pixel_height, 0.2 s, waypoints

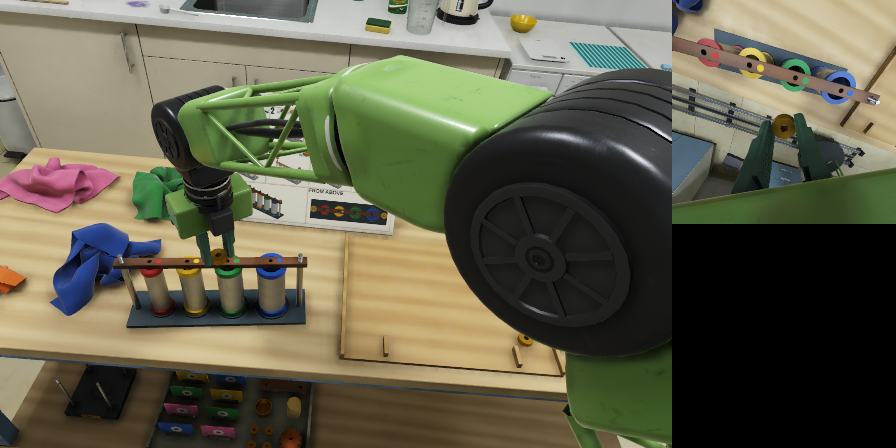R -148 558 500, 0 100 0, 83 0 56, 26. Base. Camera 760, 5 68 73, 100 -8 0

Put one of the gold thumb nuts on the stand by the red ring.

R215257203500499500490 B500500500
